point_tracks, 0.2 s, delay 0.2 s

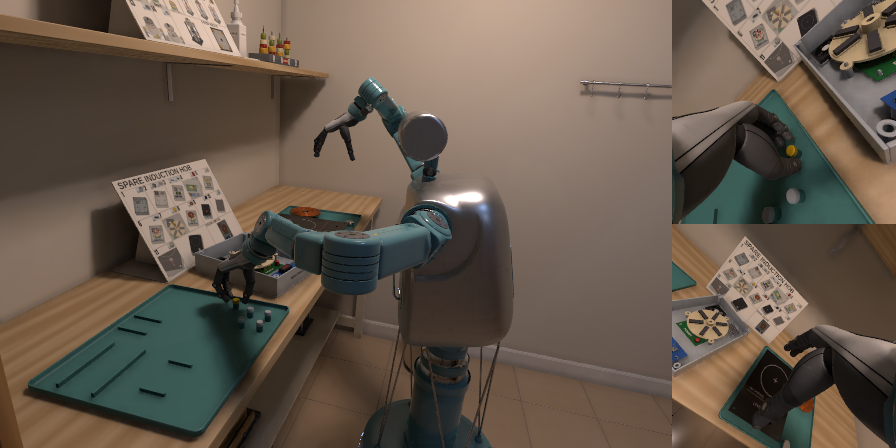R -5 -219 1267, -6 95 32, -96 -14 24, 96, tips 15 -12 123, 21 106 124, 4 106 125. L -242 178 971, -5 95 32, 96 14 -24, 28, tips 15 -25 125, 24 -69 125, 6 -69 125. Base. Camera 529, 6 -95 -32
0: (335.6, 115.2, 1.228)
1: (351.1, 156.0, 1.253)
2: (316.1, 152.4, 1.281)
3: (0.015, -0.012, 0.123)
4: (0.021, 0.106, 0.124)
5: (0.004, 0.106, 0.125)
10: (234.2, 250.4, 0.932)
11: (244.6, 297.7, 0.965)
12: (226.6, 294.1, 0.977)
13: (0.015, -0.025, 0.125)
14: (0.024, -0.069, 0.125)
15: (0.006, -0.069, 0.125)
base: (0.000, 0.000, 0.000)

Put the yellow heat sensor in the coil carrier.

0: (335.7, 115.2, 1.228)
1: (351.1, 156.0, 1.253)
2: (316.1, 152.4, 1.281)
10: (234.3, 252.3, 0.934)
11: (244.4, 299.5, 0.967)
12: (226.9, 296.0, 0.978)
13: (0.015, -0.028, 0.125)
14: (0.024, -0.067, 0.125)
15: (0.006, -0.066, 0.125)
